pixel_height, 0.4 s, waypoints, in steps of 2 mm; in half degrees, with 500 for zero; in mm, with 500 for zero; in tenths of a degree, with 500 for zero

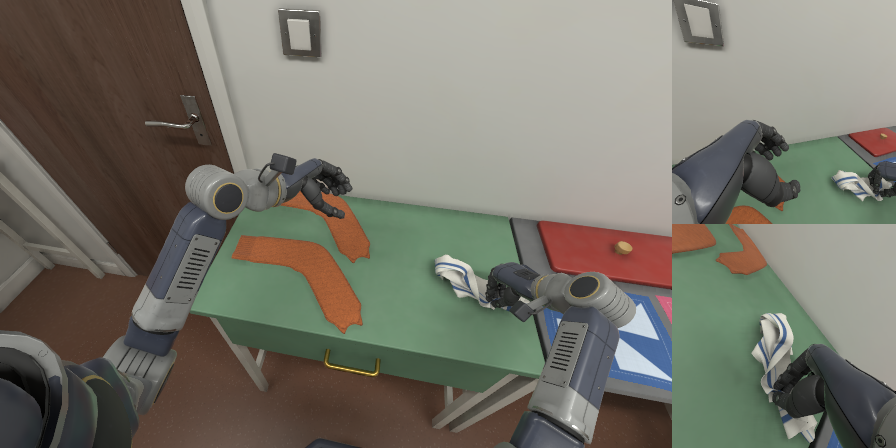R 361 640 346, -1 100 4, -29 -4 96, 0, tips 15 35 125, 21 49 125, 4 51 125, -13 48 122, -28 51 109. L 11 409 429, 72 70 -1, -19 17 -97, 45, tips 15 -17 124, 21 -77 125, 4 -77 125, -12 -77 122, -27 -79 109. Base. Camera 1456, 0 74 67, 100 0 0

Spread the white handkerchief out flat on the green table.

R492294412500500500500t501515497i499493498m500497500r500498500l501498500 L341199523500500500499t500500499i500501500m500500500r500500500l500499500 B500500500
